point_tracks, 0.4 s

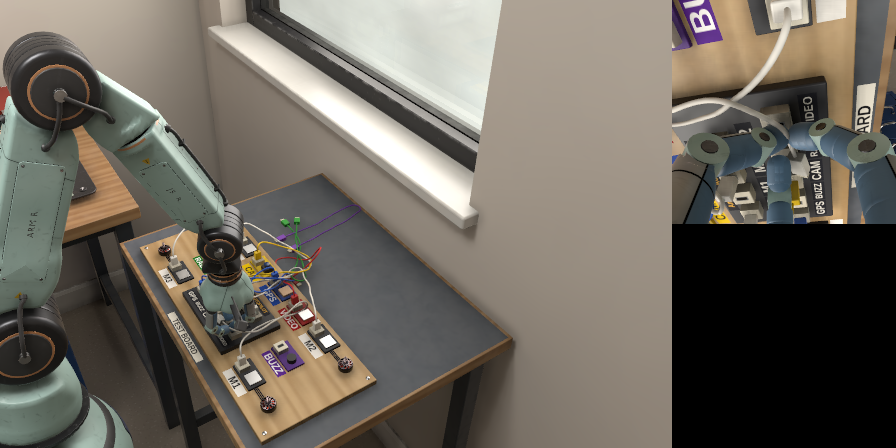R -201 192 1194, -6 71 71, -99 -13 5, 10, tips 0 -4 144, 7 7 144, -23 9 146. Base. Camera 934, 0 -79 -61
0: (225.2, 284.2, 1.110)
1: (237.1, 325.5, 1.194)
2: (221.4, 323.4, 1.195)
3: (0.000, -0.004, 0.144)
4: (0.007, 0.007, 0.144)
5: (-0.023, 0.009, 0.146)
base: (0.000, 0.000, 0.000)

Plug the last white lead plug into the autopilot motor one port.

0: (228.6, 283.8, 1.110)
1: (237.6, 324.8, 1.195)
2: (227.3, 323.4, 1.195)
3: (0.000, 0.002, 0.140)
4: (0.003, 0.001, 0.141)
5: (-0.021, 0.012, 0.146)
